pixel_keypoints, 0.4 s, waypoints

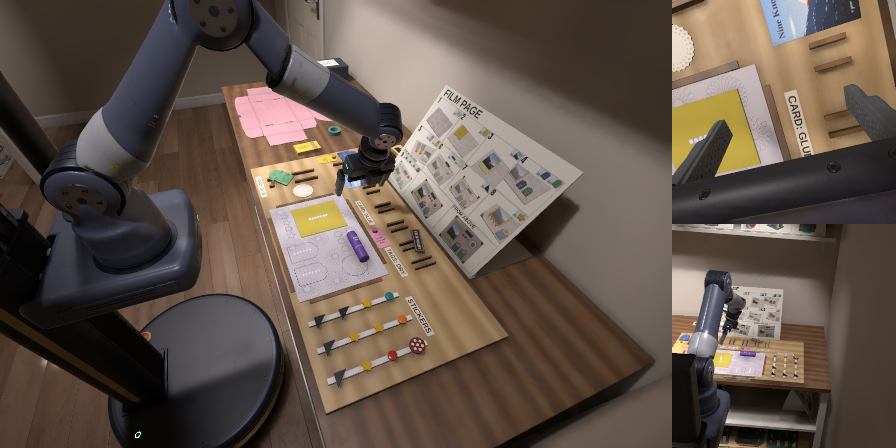R 63 -99 805, -14 41 90, 94 -24 25, 110. Base. Camera 594, 1 -70 -72

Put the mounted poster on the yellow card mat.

R529346657503404626543392621 B500500500
